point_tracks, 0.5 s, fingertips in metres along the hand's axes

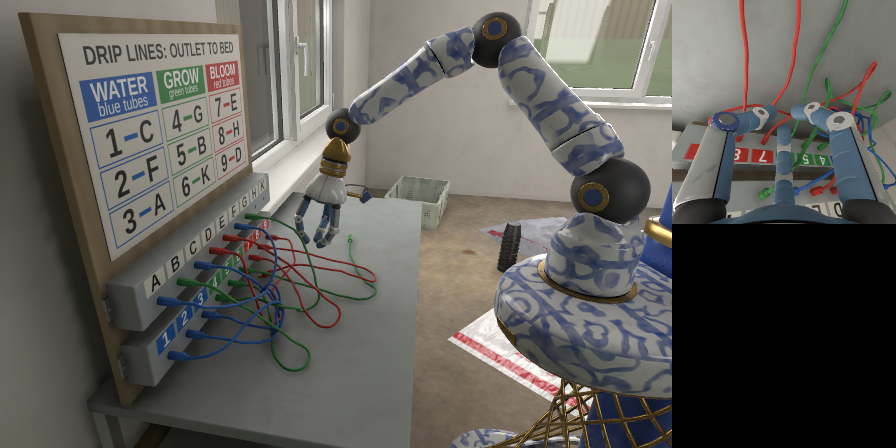R -47 33 952, -25 94 25, -28 18 -94, 20, tips 0 -18 146, 16 9 146, -16 9 147. Base. Camera 529, 0 -92 -40
0: (327.1, 186.1, 0.922)
1: (316.9, 236.0, 0.971)
2: (310.9, 239.8, 0.933)
3 thumb: (0.000, -0.018, 0.146)
4 index: (0.016, 0.009, 0.146)
5 middle: (-0.016, 0.009, 0.147)
base: (0.000, 0.000, 0.000)

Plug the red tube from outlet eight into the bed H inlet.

0: (322.4, 203.1, 0.934)
1: (312.0, 251.3, 0.984)
2: (306.2, 255.9, 0.945)
3 thumb: (0.000, -0.018, 0.147)
